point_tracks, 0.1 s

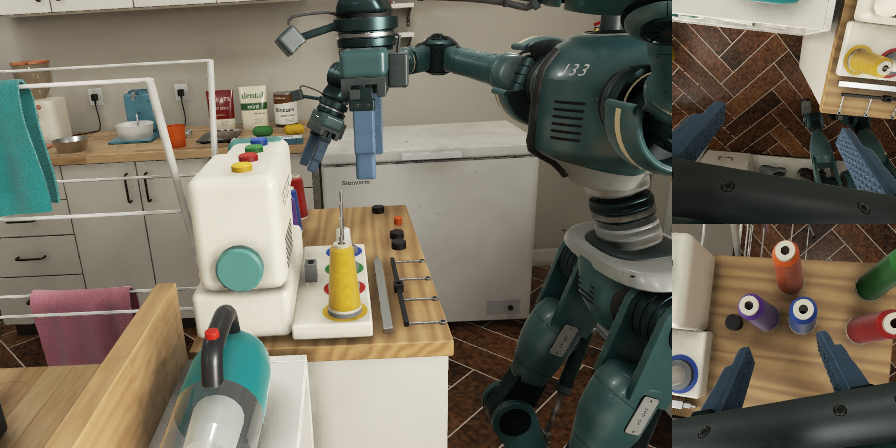R -62 -139 1339, -39 91 17, -30 -30 91, 62. L 40 -80 675, 6 94 33, 14 -33 93, 110. Base. Camera 480, -5 -94 -33
0: (328.1, 113.6, 1.318)
1: (312.8, 166.3, 1.302)
2: (303.6, 158.9, 1.376)
10: (365.6, 46.5, 0.636)
11: (373.8, 142.7, 0.736)
12: (364.7, 168.0, 0.615)
base: (0.000, 0.000, 0.000)

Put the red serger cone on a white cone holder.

0: (320.3, 115.2, 1.372)
1: (306.8, 166.2, 1.356)
2: (297.7, 159.2, 1.430)
10: (365.4, 46.4, 0.636)
11: (373.6, 142.6, 0.736)
12: (364.5, 167.9, 0.615)
